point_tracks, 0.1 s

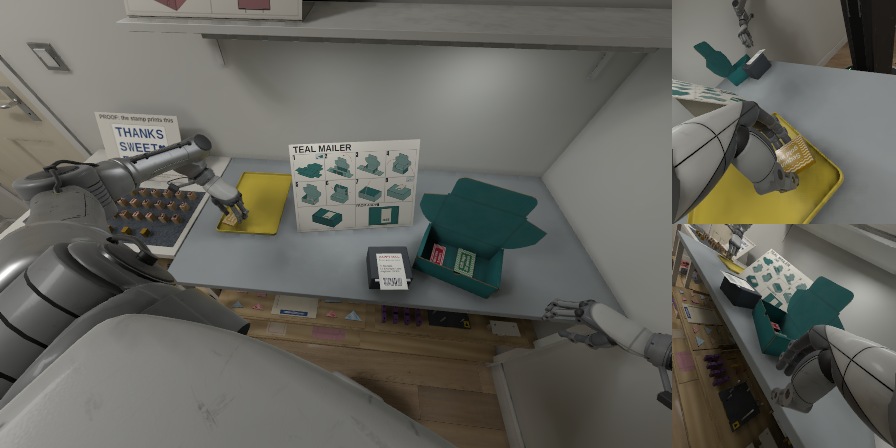R 547 250 606, -14 40 90, -48 -83 29, 28, tips 15 28 134, 26 72 135, 7 72 135, -11 43 71. L -360 -28 869, 1 62 78, -93 -28 24, 43, tips 13 -16 134, 25 -76 136, 7 -75 136, -11 -45 62. Base. Head 28 52. Camera 717, 0 -62 -79
0: (613.1, 322.3, 0.497)
1: (563.7, 333.3, 0.599)
2: (549.3, 314.9, 0.613)
3: (0.015, 0.028, 0.134)
4: (0.026, 0.072, 0.135)
5: (0.007, 0.072, 0.135)
6: (-0.011, 0.043, 0.071)
10: (220.5, 190.5, 0.775)
11: (226.1, 212.7, 0.877)
12: (240.9, 217.5, 0.862)
13: (0.013, -0.016, 0.134)
14: (0.025, -0.076, 0.136)
15: (0.007, -0.075, 0.136)
16: (-0.011, -0.045, 0.062)
base: (0.000, 0.000, 0.000)
head: (0.493, 0.903)

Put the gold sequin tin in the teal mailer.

0: (613.3, 322.4, 0.497)
1: (563.8, 333.3, 0.599)
2: (549.4, 315.0, 0.613)
6: (-0.011, 0.044, 0.071)
10: (221.8, 187.1, 0.746)
11: (229.3, 211.1, 0.846)
12: (241.0, 214.8, 0.834)
13: (0.014, -0.034, 0.131)
14: (0.024, -0.068, 0.134)
15: (0.006, -0.068, 0.133)
16: (-0.011, -0.046, 0.060)
head: (0.491, 0.903)
